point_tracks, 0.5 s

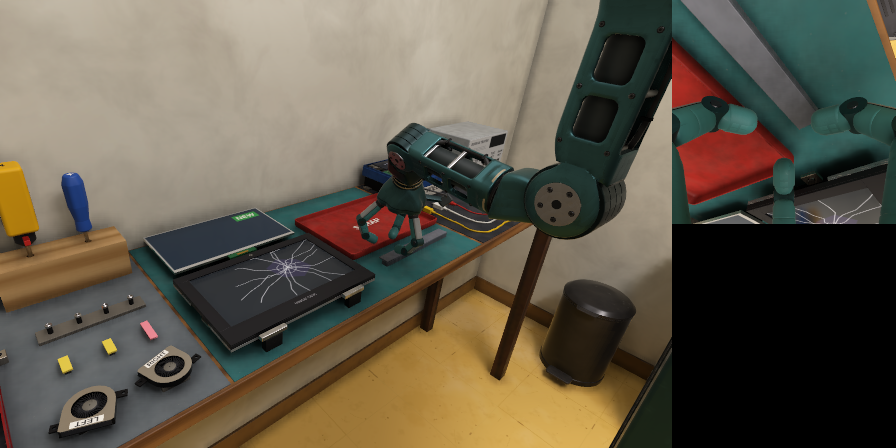R 108 43 849, -20 85 48, -40 37 -84, 46, tips 0 -31 137, 27 16 136, -27 16 136. Base. Camera 1269, 6 -89 -45
0: (402.3, 192.7, 0.792)
1: (390.6, 237.2, 0.877)
2: (381.4, 250.3, 0.821)
3: (0.000, -0.031, 0.137)
4: (0.027, 0.016, 0.136)
5: (-0.027, 0.016, 0.136)
base: (0.000, 0.000, 0.000)

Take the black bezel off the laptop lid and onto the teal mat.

0: (396.4, 187.7, 0.793)
1: (378.5, 238.7, 0.858)
2: (362.8, 241.2, 0.803)
5: (-0.027, 0.015, 0.136)
